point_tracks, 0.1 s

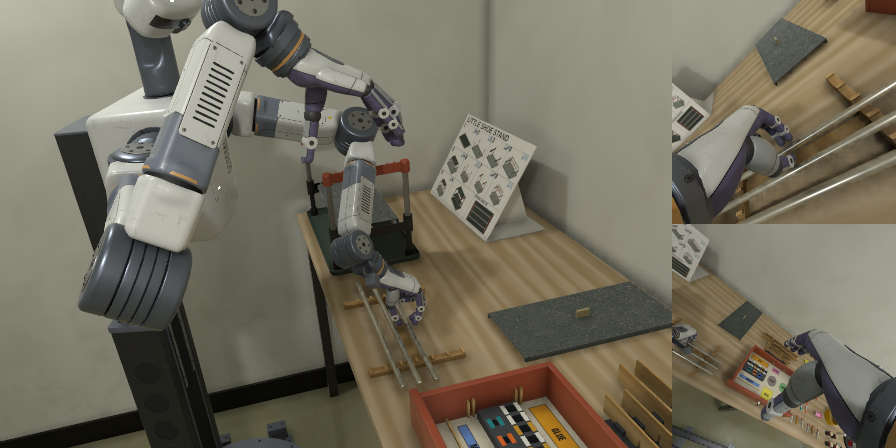R 19 -107 738, 17 88 45, 96 -26 15, 96, tips 15 -12 123, 21 106 124, 4 106 125, -13 107 122, -28 104 102. L 161 217 1259, 11 90 42, -98 18 -12, 19, tips 15 -30 125, 24 -64 126, 6 -63 125, -10 -40 66, -21 -39 59. Base. Camera 1572, -11 -90 -42
0: (333.7, 52.5, 0.685)
1: (307.2, 153.8, 0.729)
2: (389.5, 133.5, 0.747)
3: (0.015, -0.012, 0.123)
4: (0.021, 0.106, 0.124)
5: (0.004, 0.106, 0.125)
6: (-0.013, 0.107, 0.122)
7: (-0.028, 0.104, 0.102)
10: (402.0, 272.5, 1.208)
11: (397.1, 319.5, 1.256)
12: (413.5, 316.1, 1.261)
13: (0.015, -0.030, 0.125)
14: (0.024, -0.064, 0.126)
15: (0.006, -0.063, 0.125)
16: (-0.010, -0.040, 0.066)
17: (-0.021, -0.039, 0.059)
base: (0.000, 0.000, 0.000)

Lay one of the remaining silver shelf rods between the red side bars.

10: (402.0, 273.3, 1.209)
11: (397.3, 320.2, 1.257)
12: (413.4, 316.9, 1.262)
13: (0.015, -0.030, 0.124)
15: (0.006, -0.064, 0.124)
16: (-0.010, -0.040, 0.065)
